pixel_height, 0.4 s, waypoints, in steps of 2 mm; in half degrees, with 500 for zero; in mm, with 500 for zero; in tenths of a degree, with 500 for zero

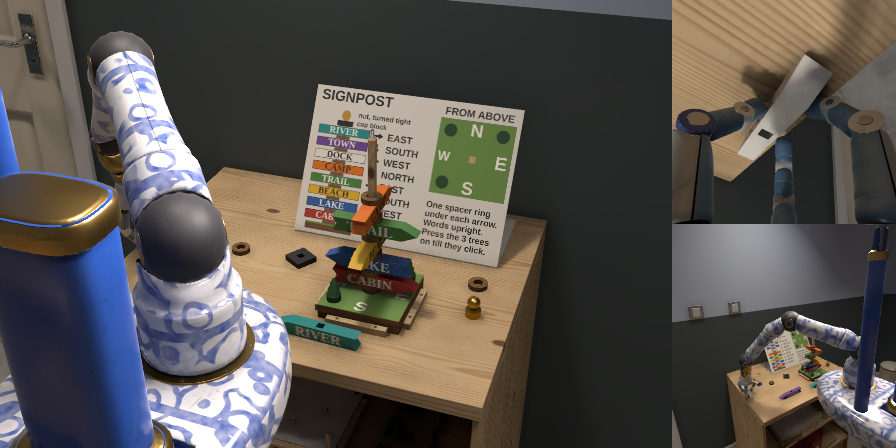R -383 881 1482, 15 96 25, -94 6 34, 40, tips 0 -28 146, 24 14 147, -25 14 147. Base. Camera 1666, -1 51 86, 100 2 0

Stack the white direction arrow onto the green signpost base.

R154230390500500500472t500513496i484490494m515491494 B500500500
